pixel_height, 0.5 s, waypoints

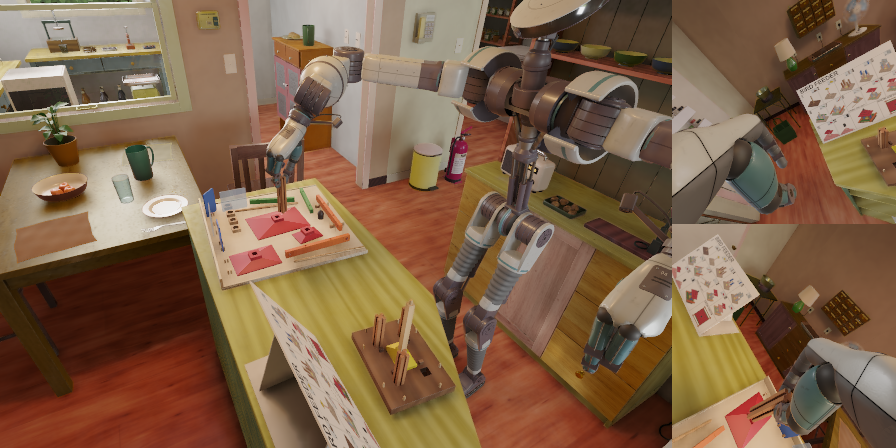R -148 526 990, -18 98 6, -58 -6 -81, 4, tips 21 40 153, 24 73 155, 9 55 79. L 405 473 364, -1 100 0, 77 0 63, 15, tips 21 -33 153, 23 -83 155, 8 -54 93. Base. Camera 822, 1 56 83, 100 -2 0

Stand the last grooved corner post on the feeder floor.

R323200317500465499496t503524492i504477491m500499500 L600353347500500500499t500500500i500501500m500500500 B500500500
